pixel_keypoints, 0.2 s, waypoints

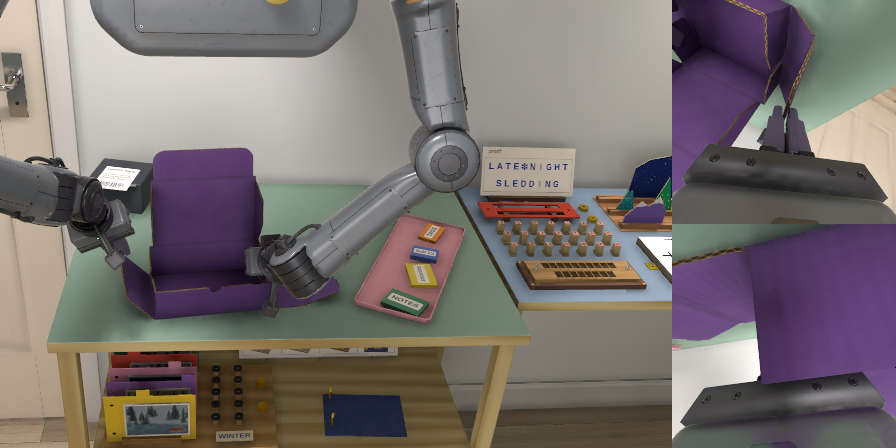R -142 69 1490, -27 4 96, -96 7 -27, 2. L -387 43 1372, 7 40 91, -93 36 -9, 8. Base. Camera 870, 8 -86 -50

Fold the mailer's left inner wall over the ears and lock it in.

R438554500433554500419556499 L289484506297530504309526505 B500500500
